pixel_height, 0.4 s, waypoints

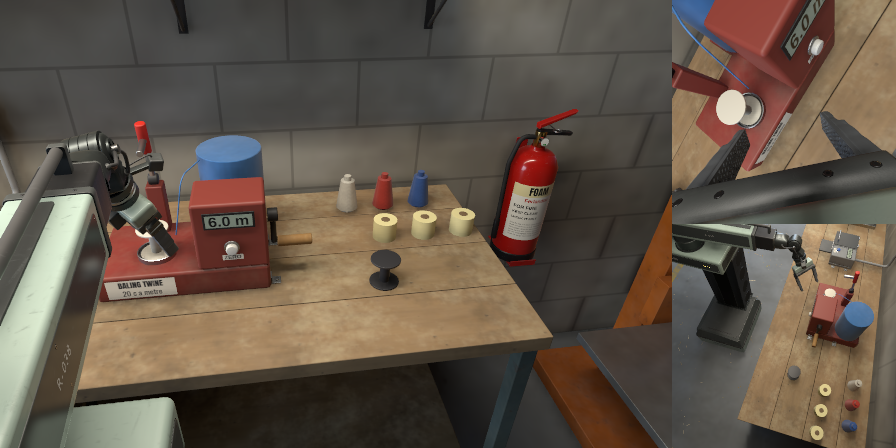R -353 558 811, 7 88 47, 79 24 -57, 94. Camera 707, 1 55 84, 100 -1 0

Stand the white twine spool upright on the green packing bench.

R131212158503450472500
